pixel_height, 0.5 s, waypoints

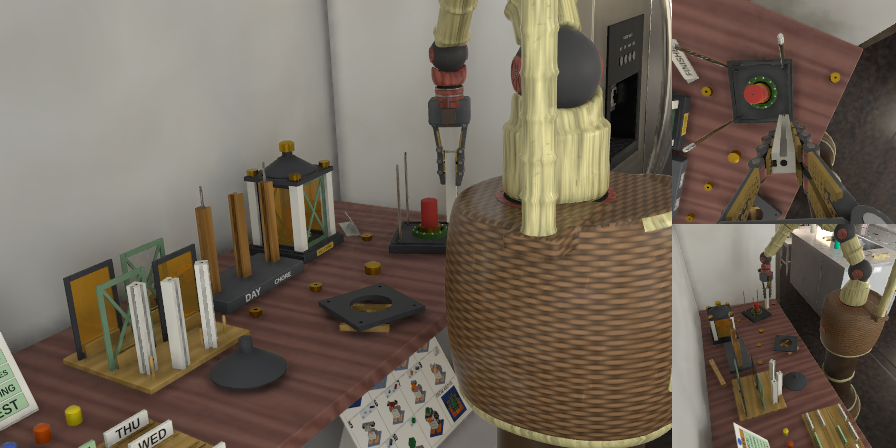R 230 509 1856, -1 100 0, 98 0 -21, 22. Base. Camera 697, -2 31 95, 100 7 0

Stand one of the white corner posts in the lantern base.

R451196136500500500488 B500500500
